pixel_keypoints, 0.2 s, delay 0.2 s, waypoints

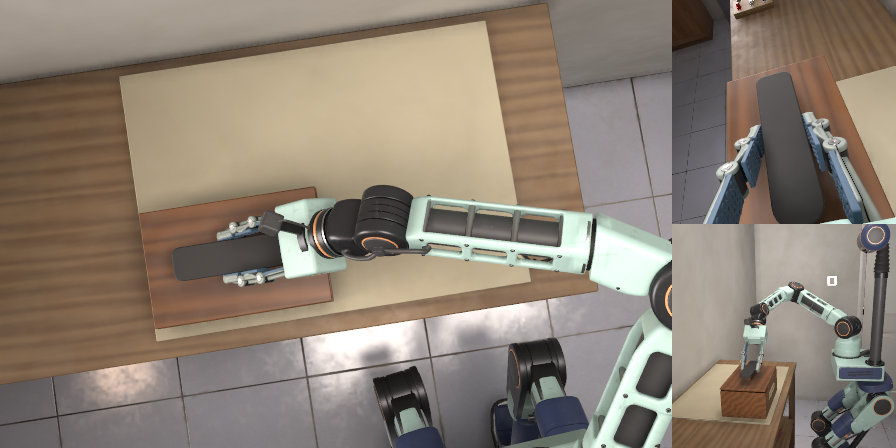R -141 44 1241, -71 17 68, -16 -98 8, 47. Base. Camera 1406, 1 -8 -100

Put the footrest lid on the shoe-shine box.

R457526505403575505397515504 B500500500
